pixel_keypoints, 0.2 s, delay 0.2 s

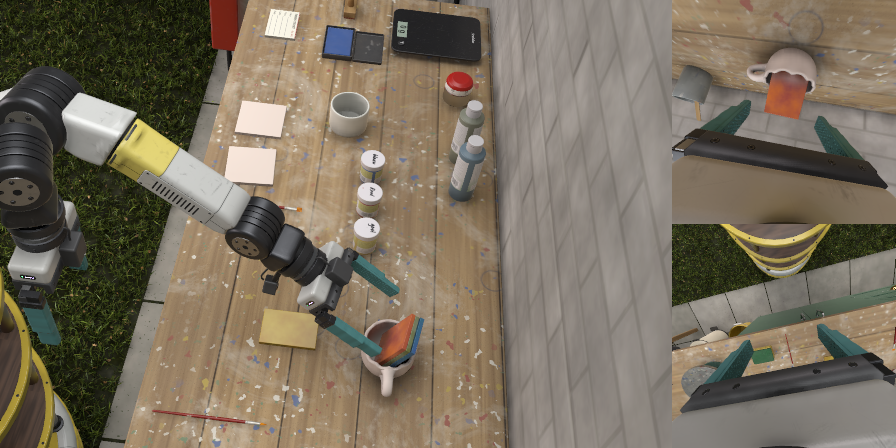R -369 100 1061, -8 62 78, 10 -77 63, 110. L 74 154 1281, 76 57 33, 28 -73 62, 110. Camera 1211, 7 -62 -78

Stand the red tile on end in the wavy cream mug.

R211529500214670500244551500 L462524502527541502506633502
